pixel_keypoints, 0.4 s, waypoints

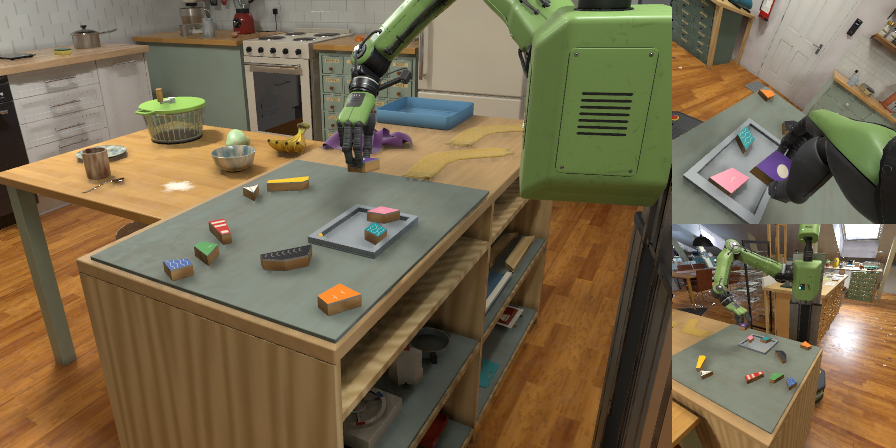R 53 -139 1226, 5 95 32, -44 31 -84, 37, tips 15 20 124, 23 72 125, 7 72 125, -10 42 56. Base. Camera 516, -3 -91 -40

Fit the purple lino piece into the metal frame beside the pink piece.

R522357520528436514520443524t501515497i499493499m499492497r500500501 B500500500
